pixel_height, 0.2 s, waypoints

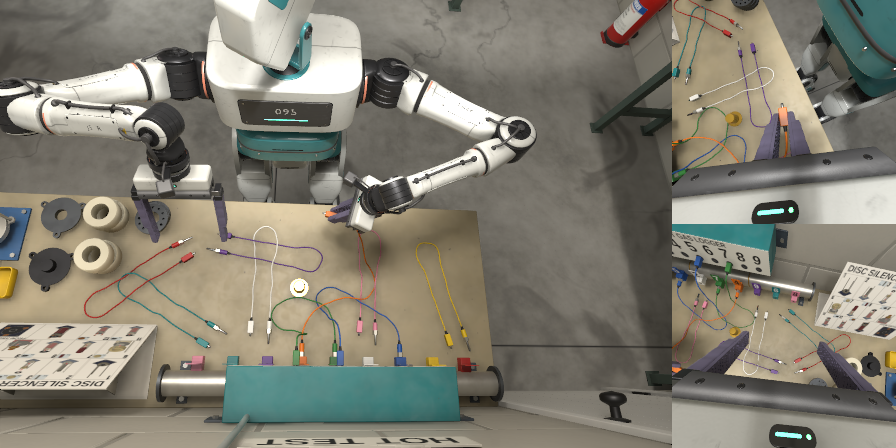R -230 836 251, 2 90 -44, -100 0 -4, 128. L 90 1019 370, -43 90 12, 26 0 96, 15. Base. Camera 1214, 9 94 32, 100 -9 0

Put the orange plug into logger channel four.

R189233377500500500500 L332211240500482501485 B500500500
